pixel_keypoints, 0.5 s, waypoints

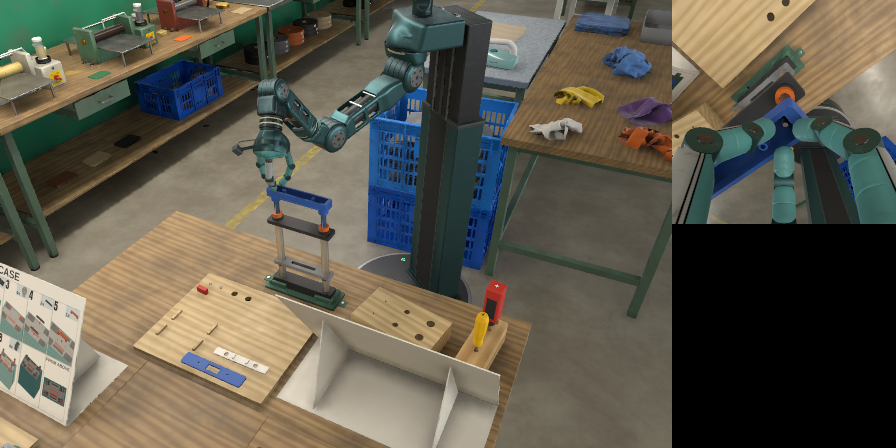R -166 -114 1517, 2 81 59, 13 -59 80, 19, tips 0 -18 153, 15 9 152, -16 9 153. Base. Camera 1166, -2 -81 -59

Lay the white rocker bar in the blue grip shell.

R435372495437436498439427493t500500500i500500500m500500500 B500500500
